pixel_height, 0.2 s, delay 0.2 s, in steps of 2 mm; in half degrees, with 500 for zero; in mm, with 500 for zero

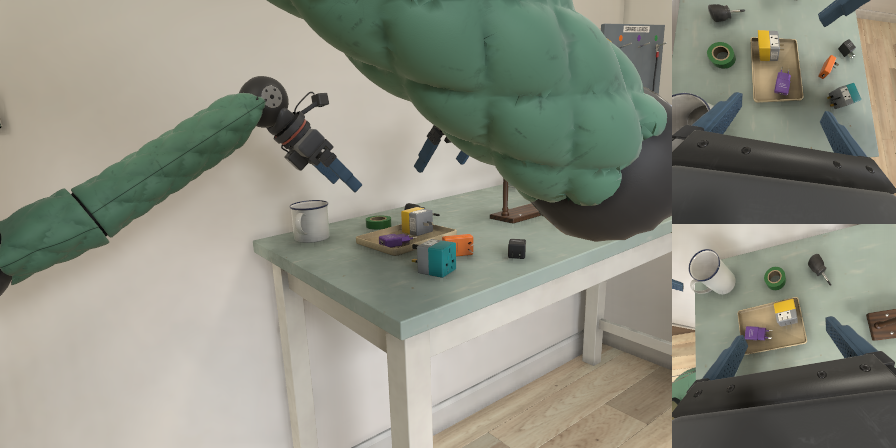R 204 132 954, -36 78 52, 82 0 57, 110. L 2 148 906, 62 75 21, 33 -1 -94, 110. Camera 1100, -2 25 97, 100 8 0

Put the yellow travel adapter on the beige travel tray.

done
